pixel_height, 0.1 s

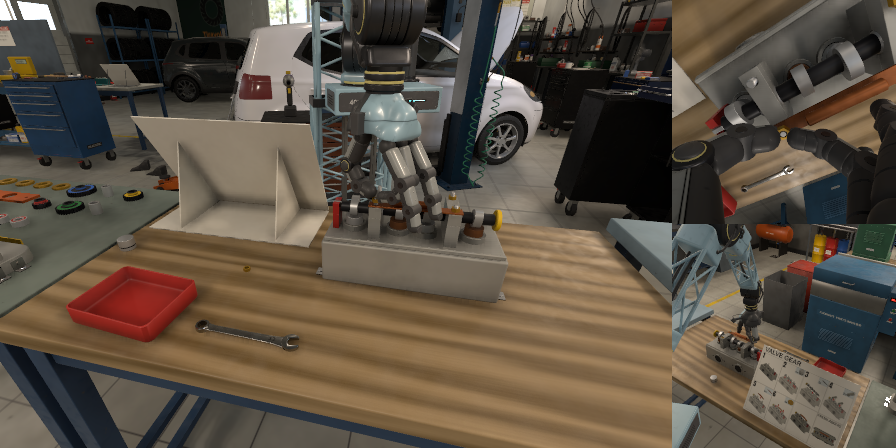R 72 230 529, 0 100 -1, 71 -1 -71, 6, tips 0 -16 158, 30 98 175, 0 13 160, -30 98 175. Base. Camera 394, 0 47 88, 100 0 0

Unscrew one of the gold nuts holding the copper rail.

R375198164500496500494t500503498i500497501m500493496r500498501 B500500500
